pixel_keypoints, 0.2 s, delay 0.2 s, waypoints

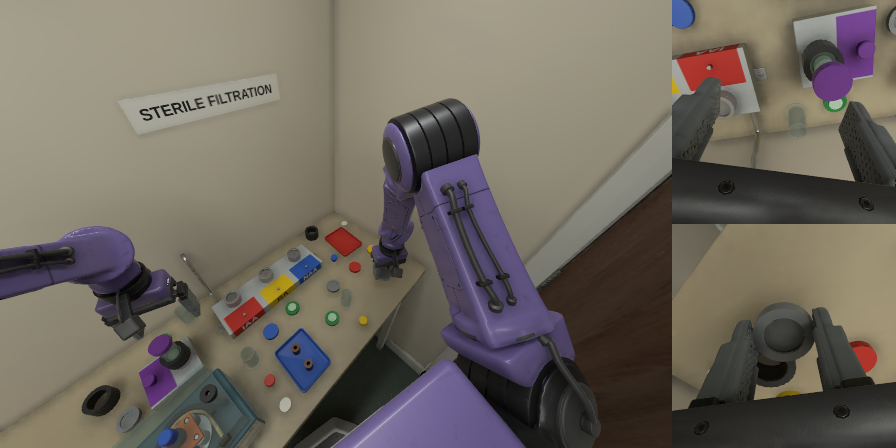R 157 161 735, 0 72 69, -98 14 -14, 44. L -349 197 465, 0 73 69, -90 30 -32, 94. Base. Camera 695, 0 -73 -69

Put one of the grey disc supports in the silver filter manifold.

R515512500521546503505553497 L296593500300657501362622500 B501500500
